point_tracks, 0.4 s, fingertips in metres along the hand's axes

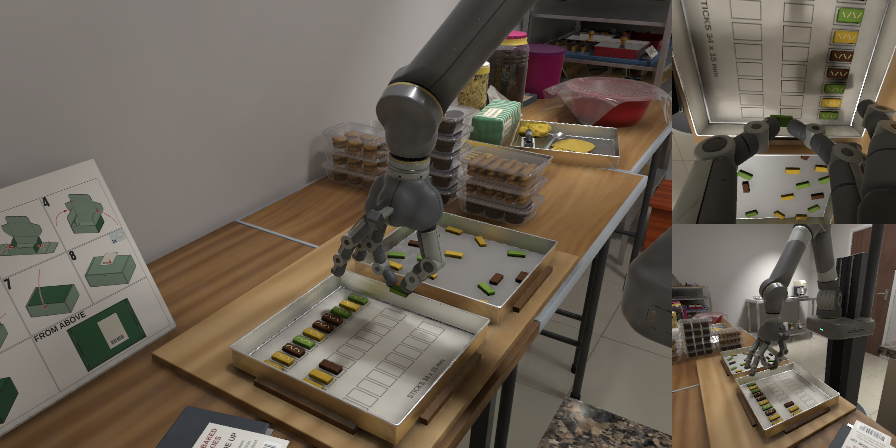R 99 83 1006, -3 89 46, -81 -29 51, 8, tips 0 -17 175, 30 95 176, 0 14 177, -30 95 176. Camera 608, -1 -90 -43
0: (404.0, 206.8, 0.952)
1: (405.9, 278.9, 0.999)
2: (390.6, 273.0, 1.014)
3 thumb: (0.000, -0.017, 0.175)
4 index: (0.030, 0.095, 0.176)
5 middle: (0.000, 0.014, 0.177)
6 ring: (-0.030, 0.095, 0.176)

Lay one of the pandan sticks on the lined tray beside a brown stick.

0: (357.0, 244.3, 0.881)
1: (355.2, 318.0, 0.933)
2: (343.9, 312.5, 0.943)
3 thumb: (0.000, -0.013, 0.174)
4 index: (0.030, 0.094, 0.176)
5 middle: (0.000, 0.009, 0.175)
6 ring: (-0.030, 0.094, 0.176)
